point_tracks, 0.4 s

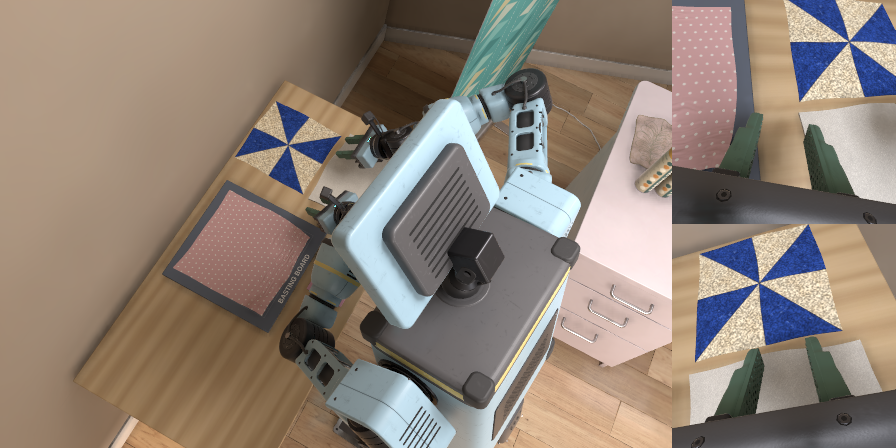R 26 -205 1739, -68 -6 74, 49 -78 39, 40. L -47 -47 1665, -55 -19 81, 71 -62 34, 40. Base. Camera 1594, 8 -40 -91
0: (377.1, 145.1, 1.651)
1: (339.2, 154.8, 1.727)
2: (350.0, 138.3, 1.751)
10: (342.9, 213.2, 1.567)
11: (324.9, 197.6, 1.675)
12: (308.1, 211.8, 1.655)
base: (0.000, 0.000, 0.000)

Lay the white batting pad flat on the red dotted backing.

0: (376.6, 145.4, 1.650)
1: (338.8, 155.1, 1.727)
2: (349.6, 138.5, 1.750)
10: (342.5, 213.5, 1.567)
11: (324.5, 197.9, 1.674)
12: (307.7, 212.1, 1.654)
base: (-0.017, -0.041, -0.062)
